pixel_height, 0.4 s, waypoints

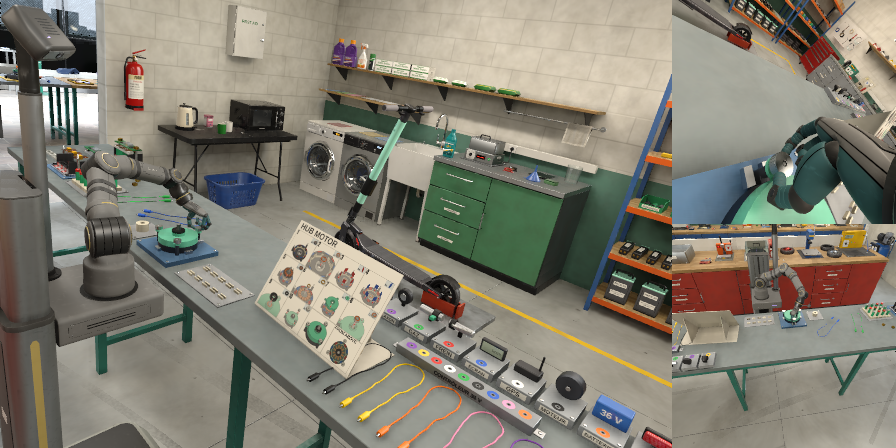R -424 705 1665, 1 100 0, 99 -1 -13, 11, tips 10 23 91, 16 55 93, 6 38 53. Base. Camera 773, 5 34 94, 99 -15 0

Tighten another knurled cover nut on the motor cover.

R198229068500531501489t510524484i505476482m500500500 B500500500
